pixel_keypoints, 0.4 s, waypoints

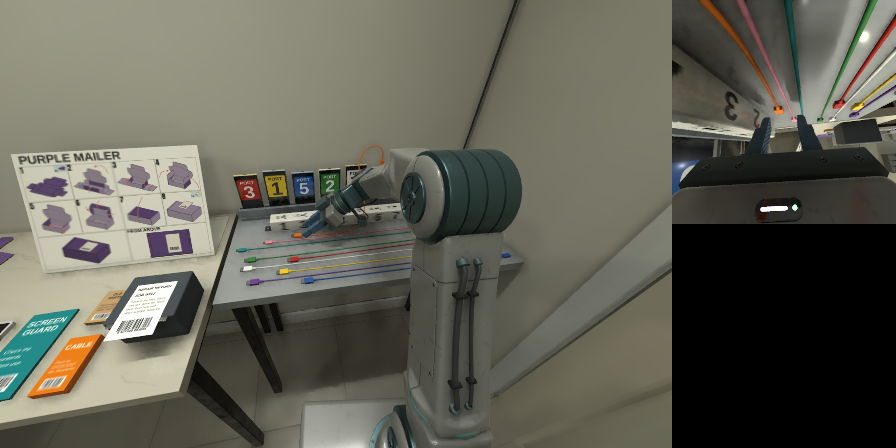R -87 13 676, -76 53 37, 3 60 -80, 37. Head -2 38. Camera 464, 0 -79 -61

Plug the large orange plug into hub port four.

R498473511468500500468512518
